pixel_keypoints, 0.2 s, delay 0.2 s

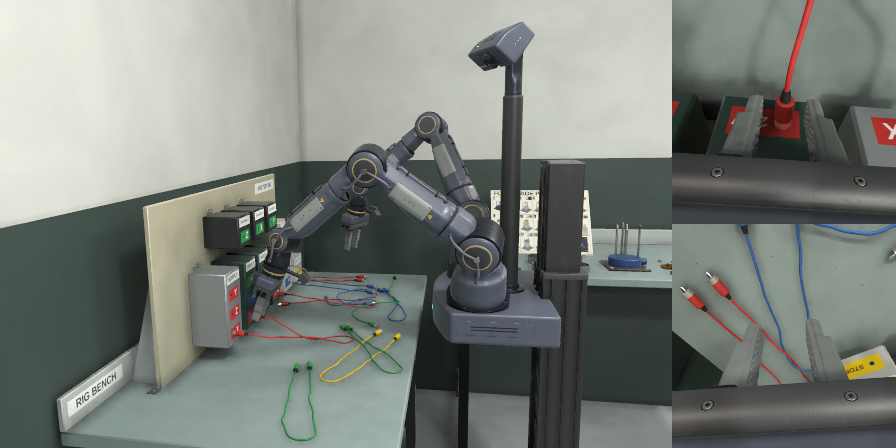R 54 78 2033, -15 95 28, -59 14 -79, 34. L -213 247 1553, -33 91 23, -20 17 -97, 34. Base. Camera 574, -2 -99 -16

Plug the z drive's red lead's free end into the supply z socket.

R519483500 L455543504437605501444596506 B500500500
